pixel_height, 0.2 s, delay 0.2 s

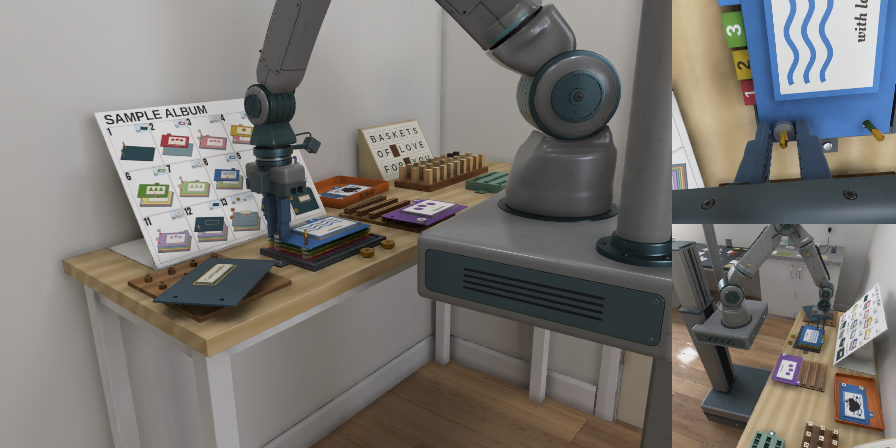R -116 291 939, 0 100 0, 73 0 -69, 20. Base. Camera 338, -1 29 96, 100 4 0

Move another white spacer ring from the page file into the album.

R277225053500500500514 B500500500
